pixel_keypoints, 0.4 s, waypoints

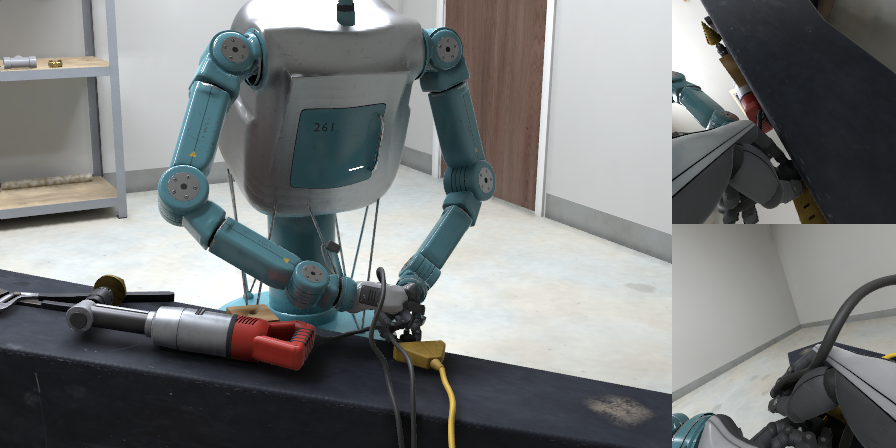R 145 154 1814, 58 26 77, 78 7 -62, 2, tips 16 36 125, 22 50 125, 6 57 127. L 134 221 1806, 31 53 -79, 93 -1 36, 11, tips 15 -28 124, 15 -65 125, 6 -45 62. Camera 1101, 0 -96 -27

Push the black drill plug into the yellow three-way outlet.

R540605501571623500578625502t505540478i496476487m499482490 L549618499576673497566675500t499486496i502515496m500500500
